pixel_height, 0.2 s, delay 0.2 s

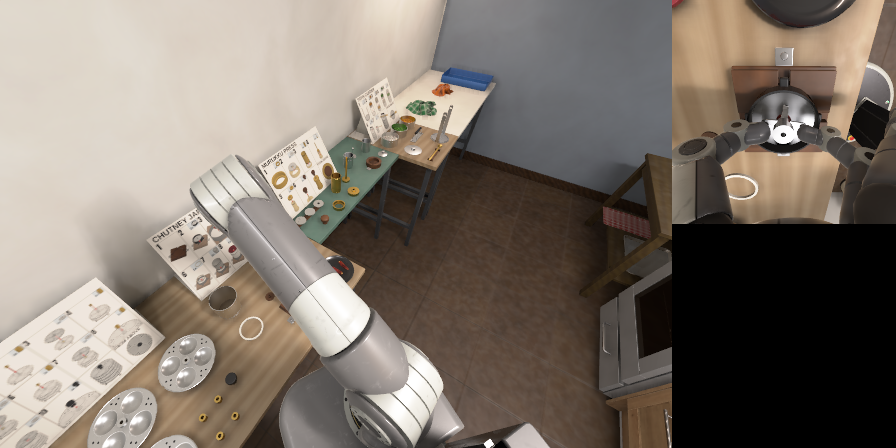R -119 925 481, 1 100 0, 80 -1 -60, 30, tips 0 -28 158, 30 125 157, 0 26 160, -30 125 157. Base. Camera 976, 0 74 67, 100 0 0

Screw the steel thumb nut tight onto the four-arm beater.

R303296050499401500501t500500500i500500500m500500500r500500500 B500500500
